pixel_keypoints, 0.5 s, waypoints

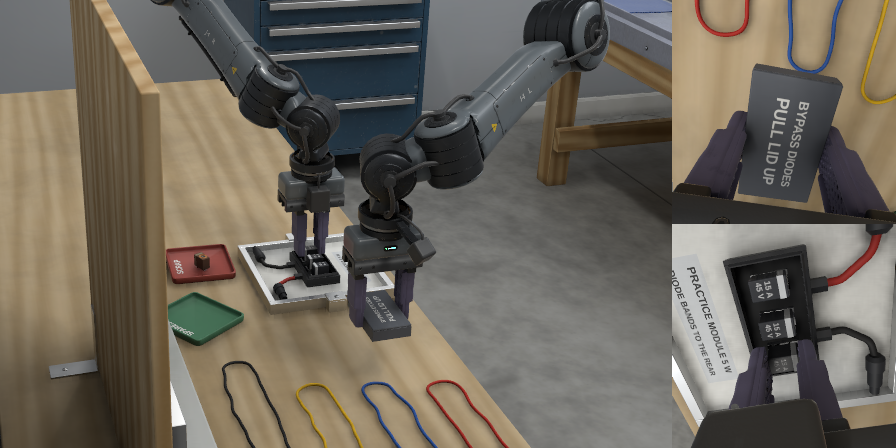R -42 34 1722, -4 90 43, -94 11 -31, 23. L 57 117 1438, -4 90 44, -95 11 -30, 53. Base. Camera 818, 4 -90 -43

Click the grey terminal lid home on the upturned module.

R475437503478539501467540505 L547509500520633501564625499 B500500500
